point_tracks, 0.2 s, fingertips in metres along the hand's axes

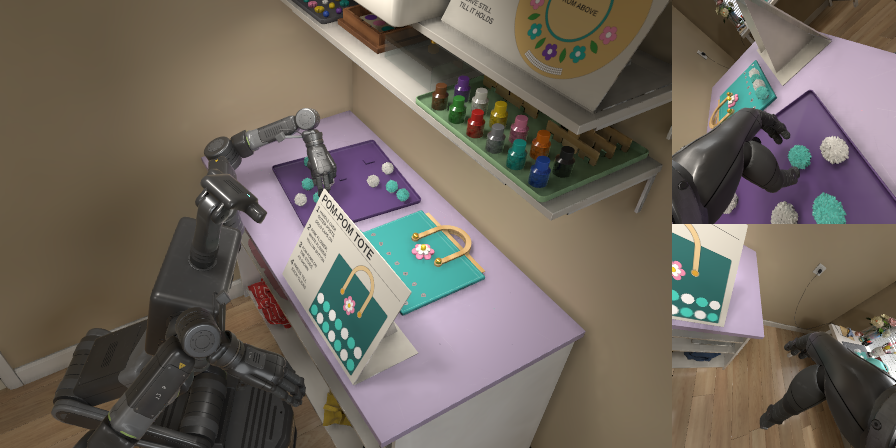R -131 324 1149, 3 73 68, 100 2 -6, 96, tips 15 -12 123, 21 106 124, 4 106 125, -13 107 122, -28 104 102. L -55 -118 1877, 3 73 68, -40 -61 68, 44, tips 15 -17 124, 24 -76 125, 6 -76 125, -10 -40 66, -21 -39 60. Base. Camera 2060, -3 -73 -68
0: (262.4, 351.0, 1.067)
1: (240.2, 385.1, 1.152)
2: (298.2, 387.5, 1.145)
3 thumb: (0.015, -0.012, 0.123)
4 index: (0.021, 0.106, 0.124)
5 middle: (0.004, 0.106, 0.125)
6 ring: (-0.013, 0.107, 0.122)
7 little: (-0.028, 0.104, 0.102)
10: (316.1, 156.5, 1.796)
11: (314.4, 181.0, 1.899)
12: (321.9, 192.2, 1.856)
13 thumb: (0.015, -0.017, 0.124)
14 index: (0.024, -0.076, 0.125)
15 middle: (0.006, -0.076, 0.125)
16 ring: (-0.010, -0.040, 0.066)
17 little: (-0.021, -0.039, 0.060)
base: (0.000, 0.000, 0.000)

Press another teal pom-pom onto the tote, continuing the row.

0: (262.4, 351.1, 1.067)
1: (240.2, 385.1, 1.152)
2: (298.2, 387.5, 1.145)
10: (316.1, 162.9, 1.812)
11: (314.7, 187.3, 1.913)
12: (321.5, 197.6, 1.873)
13 thumb: (0.015, -0.022, 0.124)
14 index: (0.024, -0.074, 0.125)
15 middle: (0.006, -0.074, 0.125)
16 ring: (-0.010, -0.040, 0.065)
17 little: (-0.021, -0.039, 0.059)
